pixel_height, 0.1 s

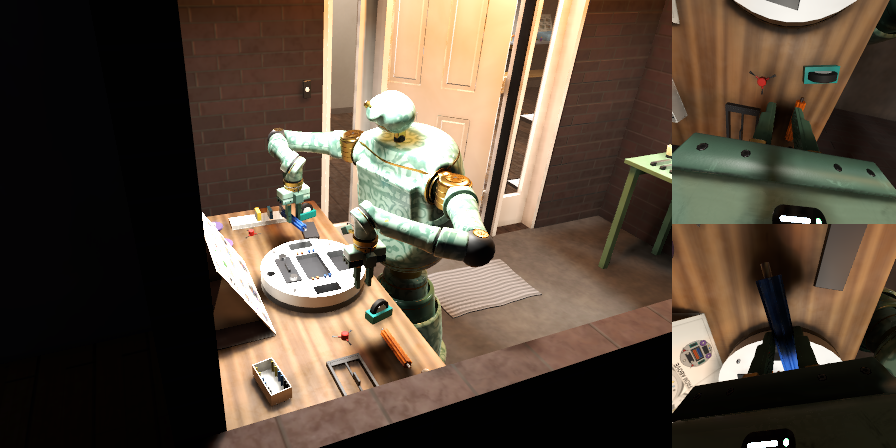R -131 881 1624, -1 100 0, 82 1 57, 26. L 98 844 1182, 0 100 0, 93 0 37, 24. Base. Camera 1022, 1 49 87, 100 -3 0

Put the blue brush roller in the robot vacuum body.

R299224143500506499474 L362281179500500500500 B500500500
